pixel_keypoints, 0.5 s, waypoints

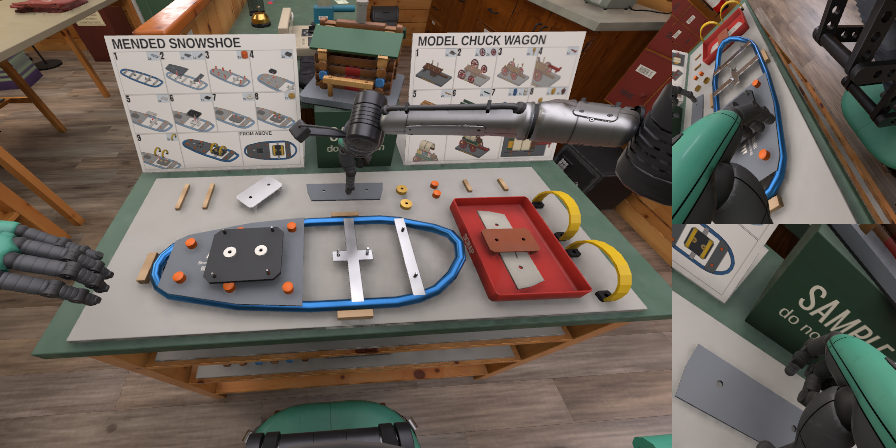R 25 -107 600, -1 63 77, -3 -77 63, 46, tips 14 5 122, 15 89 122, 6 43 74, -10 41 66, -22 39 59. L -377 96 330, -1 63 77, -100 5 -5, 96, tips 15 28 113, 21 -122 114, 4 -123 115, -13 -123 111, -29 -118 91. Base. Head -3 43. Camera 1278, 1 -63 -78

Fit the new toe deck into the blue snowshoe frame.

R508379547508458546507432536t499502498i500499498m500501500r500499500l501500500 L112532501i500500499m500500500r500499500l500499499 B500500500
